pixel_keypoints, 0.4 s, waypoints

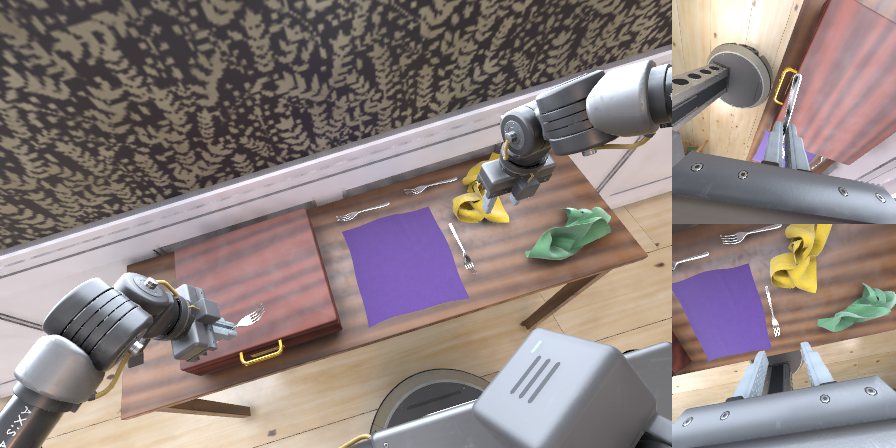R 323 -42 711, 15 49 86, 96 -29 0, 47. L -198 196 668, 39 39 83, -40 -74 54, 5. Base. Camera 883, -15 -49 -86

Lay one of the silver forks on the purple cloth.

R681409500 L339650499389654498391668503 B500500500
